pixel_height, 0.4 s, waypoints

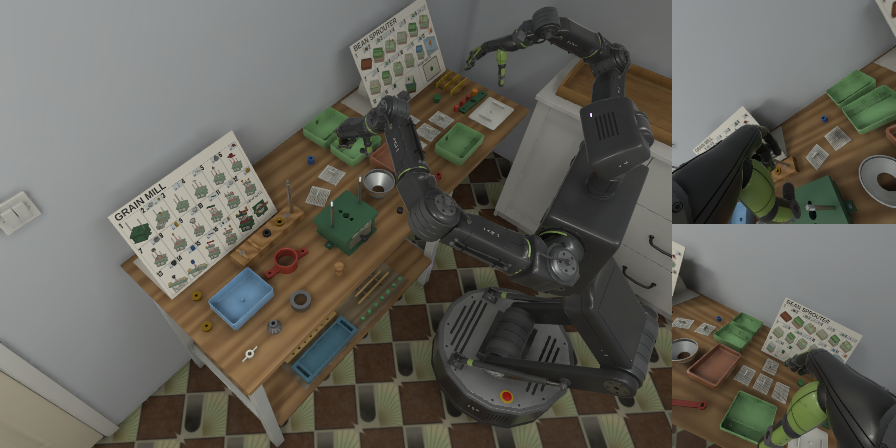R 436 971 1253, -17 97 -18, -73 0 68, 96, tips 15 -12 123, 21 106 124, 4 106 125, -13 107 122, -28 104 102. L 35 1014 987, -7 100 -5, 84 3 -55, 26, tips 16 -19 107, 16 -75 108, 6 -44 75, -10 -40 66, -22 -39 59. Base. Camera 1287, -1 81 59, 100 1 0

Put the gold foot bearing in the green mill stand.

R483073316500500500500 L352149272500500500501t500501500i500500500m500500500r500500500l500500500 B537618464
